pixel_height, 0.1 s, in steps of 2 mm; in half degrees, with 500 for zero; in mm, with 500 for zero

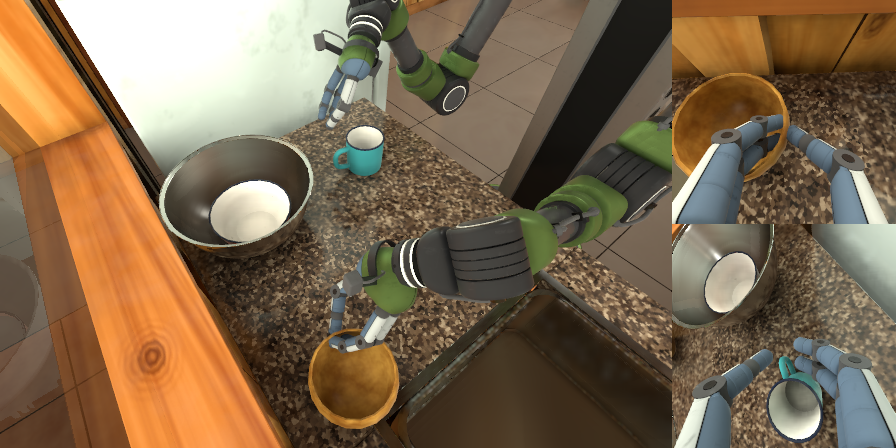R -29 413 575, -46 82 -34, -19 28 94, 23, tips 0 -21 145, 12 19 147, -12 19 146. L -14 482 170, -56 75 -36, -49 5 87, 0, tips 0 10 144, 12 -7 146, -12 -6 146. Camera 1374, -3 80 60, 100 4 0

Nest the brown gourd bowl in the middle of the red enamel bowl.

R329117480500500500501t500500500i500500500m500500500 L339330451t500483491i500515492m500514493
